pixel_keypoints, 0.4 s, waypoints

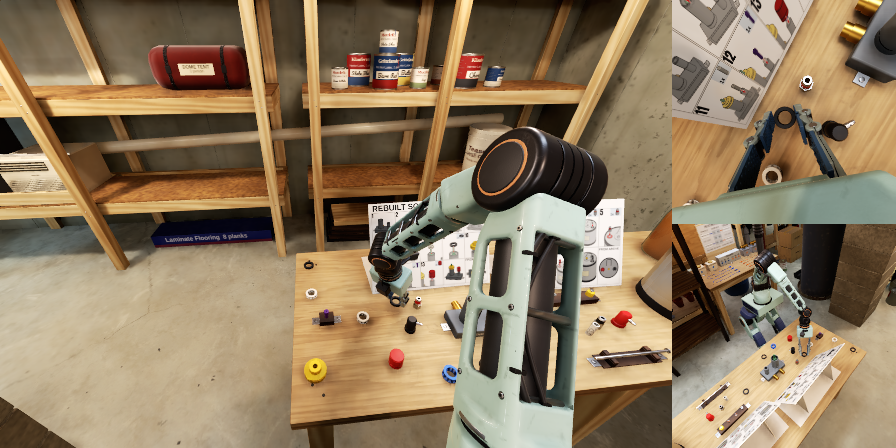R 187 226 823, 27 59 76, 75 37 -55, 36. Base. Camera 697, 0 -83 -56

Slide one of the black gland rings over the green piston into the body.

R599556371599588367605595383 B500500500
